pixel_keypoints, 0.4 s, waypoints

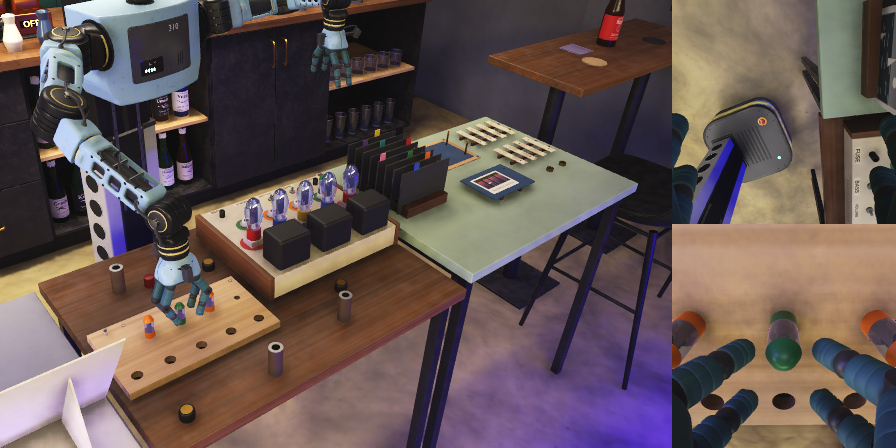R -313 178 1332, 3 89 45, 76 -31 57, 34, tips 19 -25 131, 19 25 131, -19 25 131, -19 -25 131. L -15 -432 1870, -7 84 54, 54 48 -69, 112, tips 19 66 131, 19 -66 131, -19 -66 131, -19 66 131. Base. Camera 952, 7 -84 -54

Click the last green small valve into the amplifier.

R340554502338636503359623500t500506500i500494500m500495500r500506500 L497214500 B500500500
